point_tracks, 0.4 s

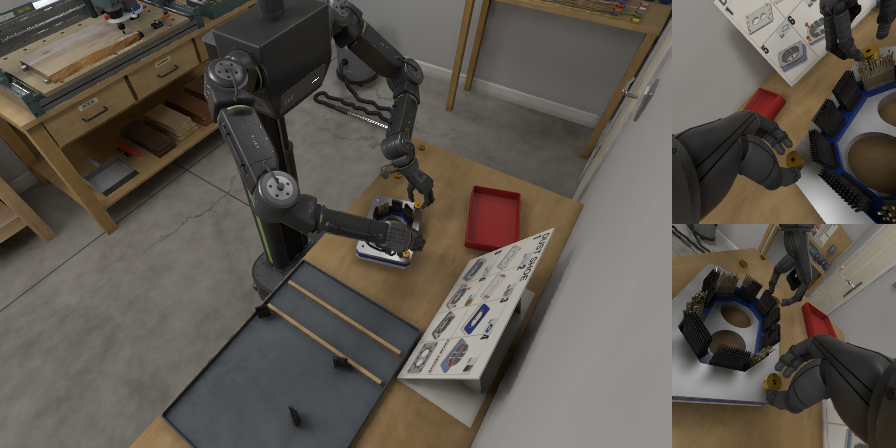R 200 77 1160, 5 63 77, 70 -58 43, 26, tips 14 20 104, 21 58 106, 5 59 105, -8 35 47, -18 35 43. L 258 -68 1273, 6 62 78, -81 -42 40, 26, tips 12 -20 104, 20 -58 106, 4 -57 105, -8 -35 47, -18 -35 43. Base. Camera 1873, -5 -63 -78
0: (408.9, 223.4, 1.067)
1: (399.9, 254.8, 1.150)
2: (410.1, 245.1, 1.170)
3: (0.014, 0.020, 0.104)
4: (0.021, 0.058, 0.106)
5: (0.005, 0.059, 0.105)
6: (-0.008, 0.035, 0.047)
7: (-0.018, 0.035, 0.043)
10: (421.3, 174.0, 1.180)
11: (410.9, 198.5, 1.282)
12: (423.9, 204.3, 1.264)
13: (0.012, -0.020, 0.104)
14: (0.020, -0.058, 0.106)
15: (0.004, -0.057, 0.105)
16: (-0.008, -0.035, 0.047)
17: (-0.018, -0.035, 0.043)
base: (0.000, 0.000, 0.000)

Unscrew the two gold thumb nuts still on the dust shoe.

0: (408.7, 221.8, 1.061)
1: (396.2, 250.4, 1.152)
2: (413.4, 246.4, 1.157)
3: (0.013, 0.018, 0.105)
4: (0.020, 0.061, 0.105)
5: (0.005, 0.061, 0.105)
6: (-0.008, 0.035, 0.054)
7: (-0.017, 0.033, 0.049)
10: (421.6, 171.9, 1.174)
11: (413.8, 194.5, 1.282)
12: (421.4, 204.6, 1.254)
13: (0.012, -0.019, 0.104)
14: (0.020, -0.060, 0.106)
15: (0.005, -0.060, 0.105)
16: (-0.008, -0.033, 0.054)
17: (-0.018, -0.034, 0.046)
